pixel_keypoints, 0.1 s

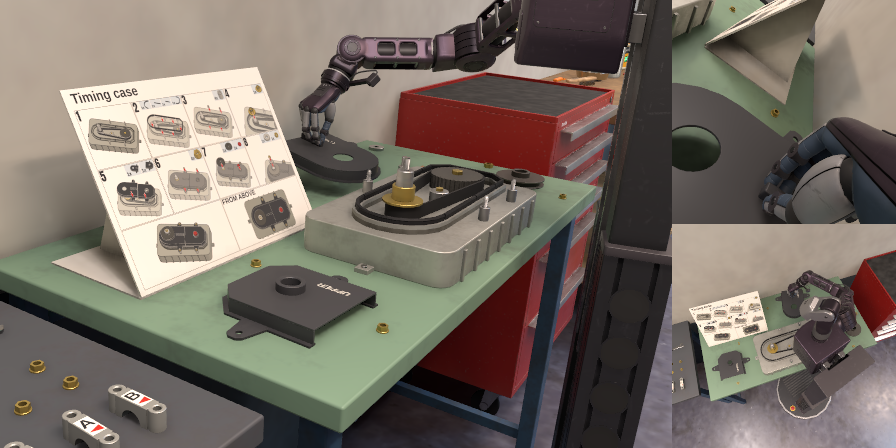R -37 -181 1594, -6 95 32, -71 19 -68, 3, tips 13 30 104, 20 46 106, 5 46 105, -8 34 50, -18 34 44. Base. Camera 455, 7 -94 -33

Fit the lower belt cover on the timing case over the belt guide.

R492271501491356498486356502t508542469i494475485m498479485r500500499l500501499
